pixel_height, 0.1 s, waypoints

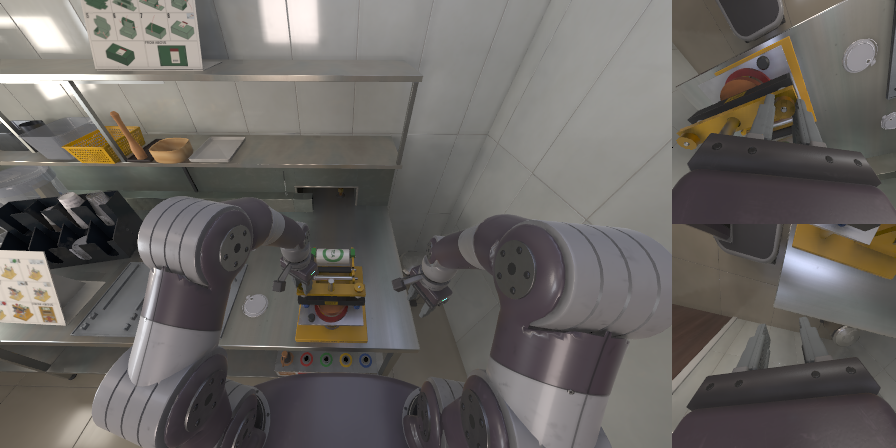R 228 588 292, 0 100 -1, -41 1 91, 43. L -100 604 359, 0 100 0, -83 0 56, 28. Base. Camera 880, 0 69 72, 100 0 0

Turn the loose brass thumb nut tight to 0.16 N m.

R418303292500498500500 L302284276500503500472 B500500500
